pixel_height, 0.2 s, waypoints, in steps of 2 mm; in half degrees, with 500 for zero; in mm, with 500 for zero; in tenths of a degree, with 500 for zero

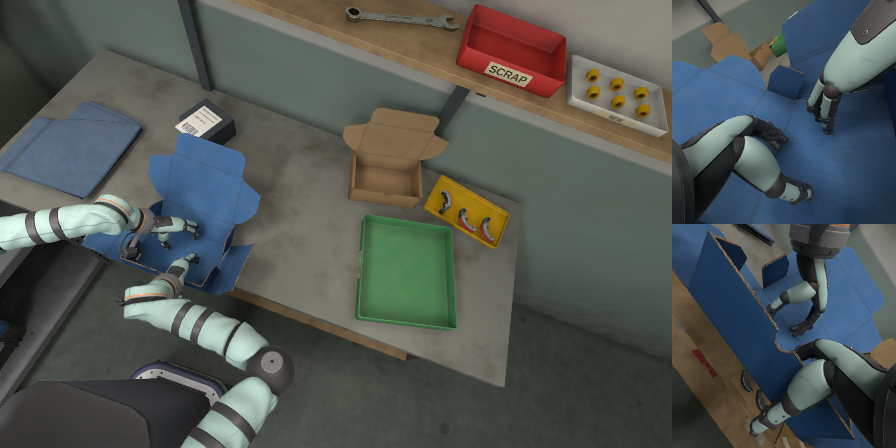R -262 894 226, 6 100 0, 17 -1 98, 81, tips 13 -8 104, 18 87 105, 4 86 104. L -290 891 327, 8 99 -14, -87 0 -49, 59, tips 13 -2 104, 18 -74 106, 4 -72 104. Base. Camera 1757, 13 90 41, 99 -15 0

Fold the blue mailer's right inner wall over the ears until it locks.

R187277427497500500500t500499500m500500501 L176235449496498497504t500501500i500497499m500495501 B500500500
